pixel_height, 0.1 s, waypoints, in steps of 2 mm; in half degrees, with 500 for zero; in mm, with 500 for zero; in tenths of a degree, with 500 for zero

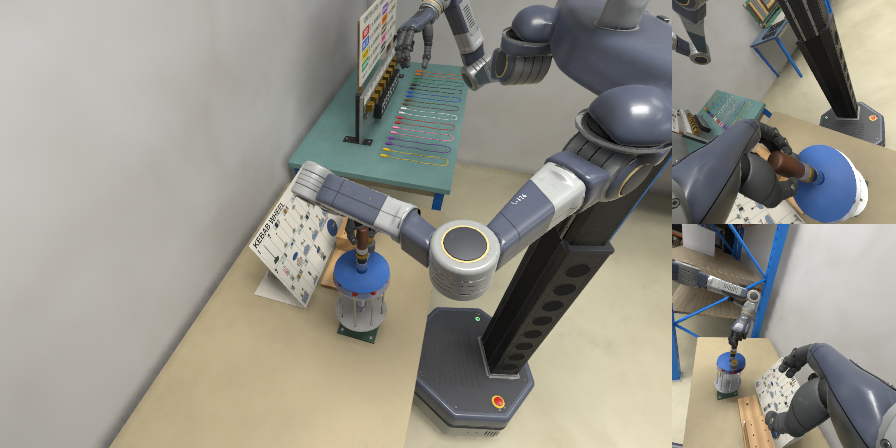R 201 382 993, -3 91 -42, -82 -26 -50, 56, tips 15 11 124, 24 82 125, 7 82 126, -10 40 66, -21 39 60. L 39 625 585, 0 100 -1, -77 -1 -63, 31, tips 14 -24 124, 24 -70 125, 6 -70 126, -10 -43 56, -22 -42 51. Base. Camera 1753, -3 71 71, 100 4 0

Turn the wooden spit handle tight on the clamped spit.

R414062686500500500501t500500500i500500500m500500500r500500499l500500500 L361235564501445501506t500502500i500497500m500497499r500500503l501501500 B500500500
